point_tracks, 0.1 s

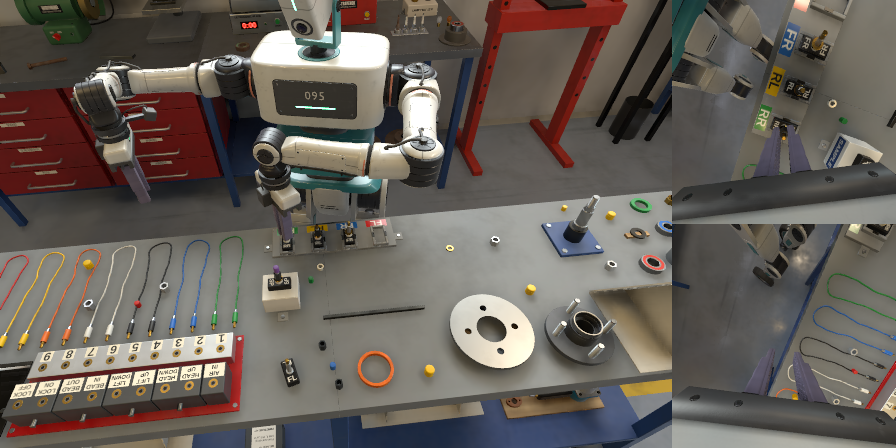R -478 -79 992, 3 69 73, 33 68 -65, 34. L -127 20 1000, 3 68 73, 56 59 -58, 13. Base. Camera 797, -3 -68 -73
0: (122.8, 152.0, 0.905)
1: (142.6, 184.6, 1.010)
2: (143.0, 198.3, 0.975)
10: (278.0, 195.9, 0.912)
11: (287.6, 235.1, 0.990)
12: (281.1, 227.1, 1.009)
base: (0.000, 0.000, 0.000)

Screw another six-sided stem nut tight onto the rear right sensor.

0: (122.8, 151.9, 0.905)
1: (142.6, 184.6, 1.010)
2: (143.0, 198.2, 0.975)
10: (278.1, 195.9, 0.912)
11: (284.7, 234.0, 0.993)
12: (284.0, 228.1, 1.006)
